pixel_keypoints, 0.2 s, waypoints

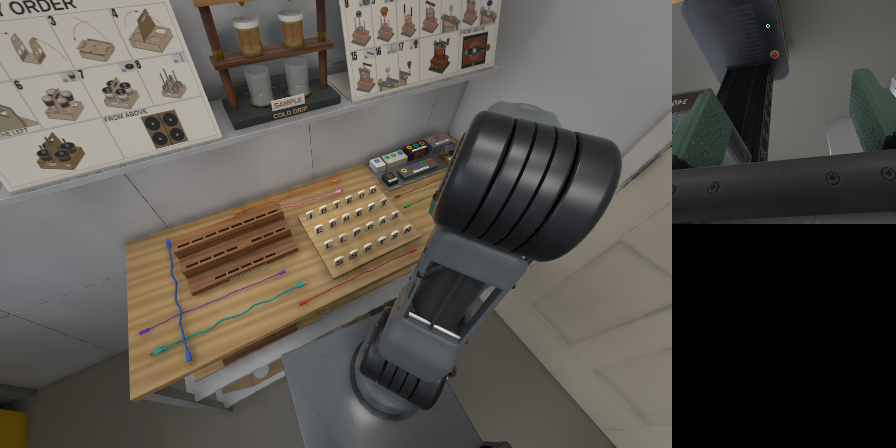R 283 -40 640, 0 62 79, 92 -30 24, 94. Base. Camera 804, 0 -62 -79

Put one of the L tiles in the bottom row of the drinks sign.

hold
